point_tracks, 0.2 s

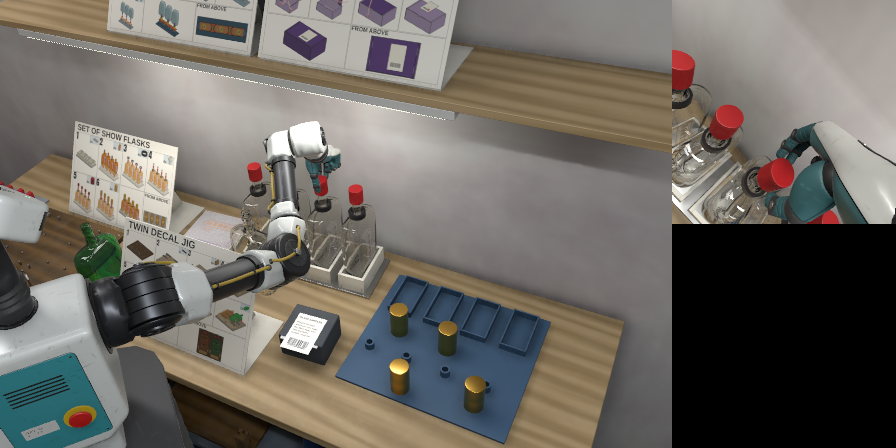R -40 -110 1707, 9 77 64, 19 -64 74, 43, tips 15 18 124, 24 75 125, 6 76 125, -10 40 64, -22 40 59. Base. Camera 1328, -8 -76 -65
0: (314.3, 140.8, 1.631)
1: (316.7, 187.5, 1.684)
2: (321.8, 173.0, 1.731)
3: (0.015, 0.018, 0.124)
4: (0.024, 0.075, 0.125)
5: (0.006, 0.076, 0.125)
6: (-0.010, 0.040, 0.064)
7: (-0.022, 0.040, 0.059)
base: (0.000, 0.000, 0.000)

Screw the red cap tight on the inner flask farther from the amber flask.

0: (315.1, 140.4, 1.630)
1: (321.6, 186.7, 1.683)
2: (317.6, 172.7, 1.731)
4: (0.024, 0.076, 0.125)
6: (-0.010, 0.040, 0.066)
7: (-0.021, 0.040, 0.059)
